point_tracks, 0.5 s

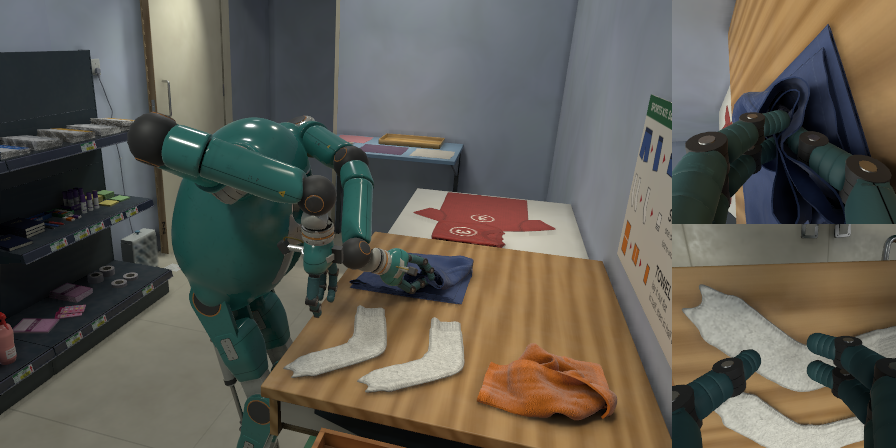R -29 154 1073, 3 87 48, 29 -47 83, 34, tips 0 -26 145, 12 25 146, -12 25 146. L 225 134 1362, 78 28 56, -32 95 -4, 0, tips 0 8 146, 12 -4 146, -12 -6 147. Base. Camera 1476, 3 -94 -33
0: (317.9, 249.5, 1.015)
1: (316.1, 309.4, 1.050)
2: (324.4, 293.3, 1.095)
3: (0.000, -0.026, 0.145)
4: (0.012, 0.025, 0.146)
5: (-0.012, 0.025, 0.146)
10: (390.5, 264.9, 1.294)
11: (423.6, 280.3, 1.362)
12: (426.1, 272.7, 1.362)
13: (0.000, 0.008, 0.146)
14: (0.012, -0.004, 0.146)
15: (-0.012, -0.006, 0.147)
base: (0.000, 0.000, 0.000)

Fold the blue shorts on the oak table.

0: (317.9, 249.5, 1.015)
1: (316.1, 309.3, 1.050)
2: (324.4, 293.3, 1.095)
10: (390.4, 265.0, 1.294)
11: (423.3, 281.6, 1.361)
12: (426.1, 272.5, 1.363)
13: (0.000, 0.015, 0.144)
14: (0.012, -0.014, 0.145)
15: (-0.012, -0.014, 0.145)
